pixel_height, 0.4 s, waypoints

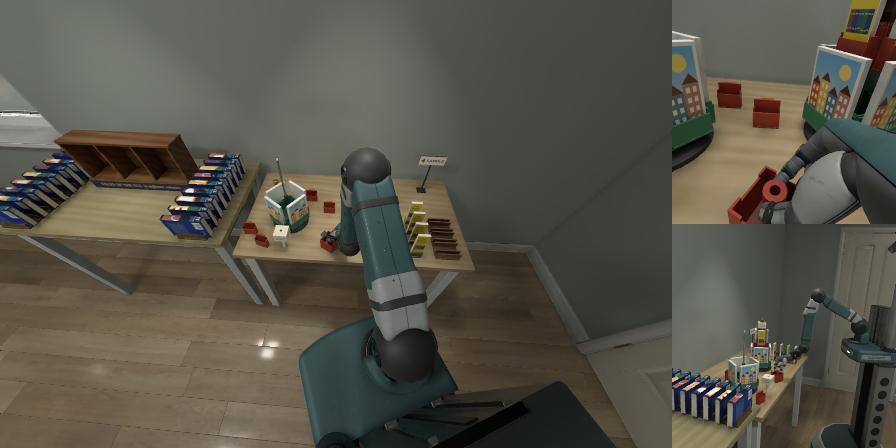R -24 800 592, -52 82 24, 42 0 91, 9, tips 15 28 124, 16 62 125, 6 43 74. Base. Head -19 50. Camera 873, 0 77 64, 100 0 0

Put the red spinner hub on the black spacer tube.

R329234083500500500491t501519494i502482494m500500495 B500500500 E500500
